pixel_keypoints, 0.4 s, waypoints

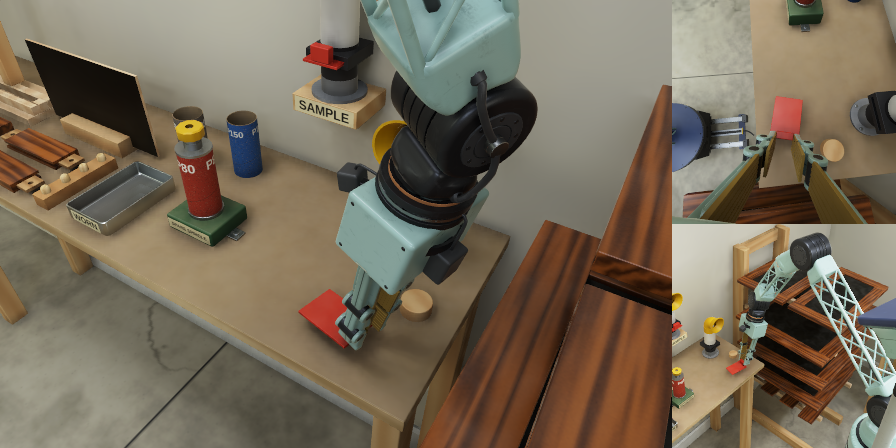R 37 122 663, -18 64 75, 71 -44 54, 30. Camera 1409, 0 -76 -65

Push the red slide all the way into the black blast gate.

R536525502519615522534608488
